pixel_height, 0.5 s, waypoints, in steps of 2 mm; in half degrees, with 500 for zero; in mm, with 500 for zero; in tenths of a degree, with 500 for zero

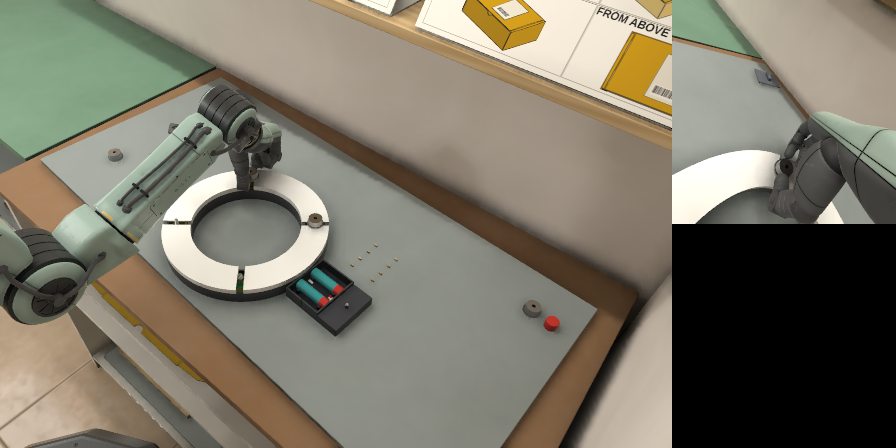R -130 700 799, 1 100 0, 22 0 97, 15, tips 22 32 128, 23 81 131, 8 52 89, -13 48 80. Base. Camera 1510, 4 72 69, 100 -5 0

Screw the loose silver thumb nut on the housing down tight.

R251174405500422501500t500500500i499500499m500500499r500500499 B500500500
